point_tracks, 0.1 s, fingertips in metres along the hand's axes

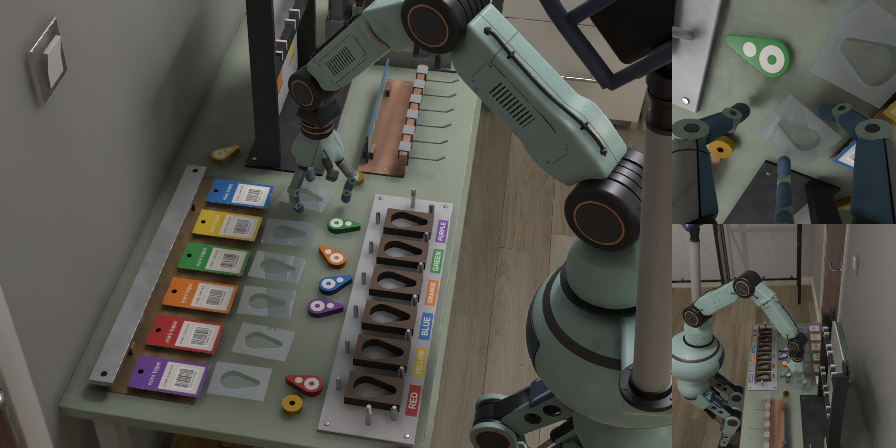R -33 -60 1954, 0 73 69, -98 -14 15, 86, tips 0 -51 147, 44 26 146, -44 26 146. Base. Camera 2121, 0 -73 -68
0: (316.5, 141.7, 1.872)
1: (345.0, 195.2, 1.946)
2: (290.2, 187.5, 1.962)
3 thumb: (0.000, -0.051, 0.147)
4 index: (0.044, 0.026, 0.146)
5 middle: (-0.044, 0.026, 0.146)
base: (0.000, 0.000, 0.000)

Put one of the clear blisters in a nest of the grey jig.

0: (316.7, 144.3, 1.876)
1: (345.1, 197.6, 1.950)
2: (290.3, 189.8, 1.966)
